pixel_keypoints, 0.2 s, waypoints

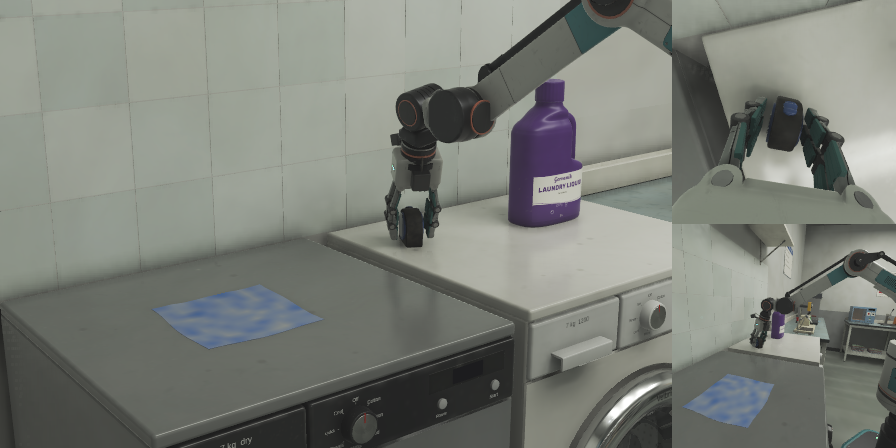R 143 -1 1884, -4 81 58, 99 -5 13, 58. Camera 552, -1 -96 -27

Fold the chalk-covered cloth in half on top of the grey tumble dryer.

R580397493
